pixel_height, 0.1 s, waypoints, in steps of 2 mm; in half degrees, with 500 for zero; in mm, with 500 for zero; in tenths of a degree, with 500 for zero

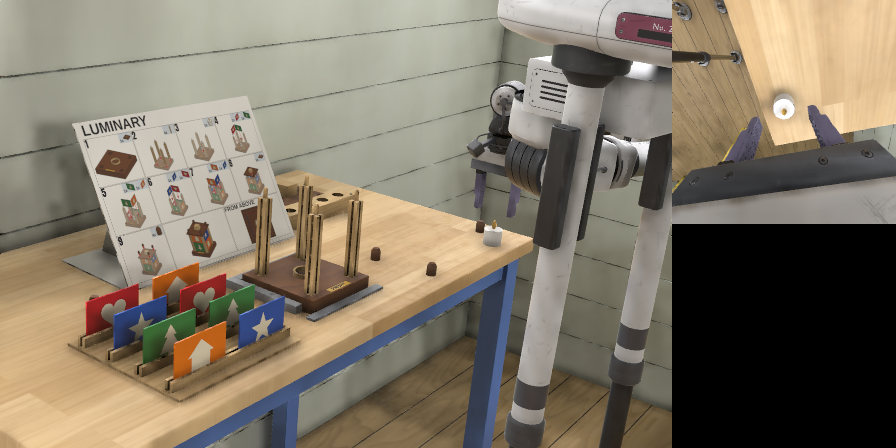R 368 584 1834, -1 100 0, -79 -1 61, 65. Base. Camera 1509, 2 33 94, 100 -7 0

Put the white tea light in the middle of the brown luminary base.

R496206461500500499500 B500500500
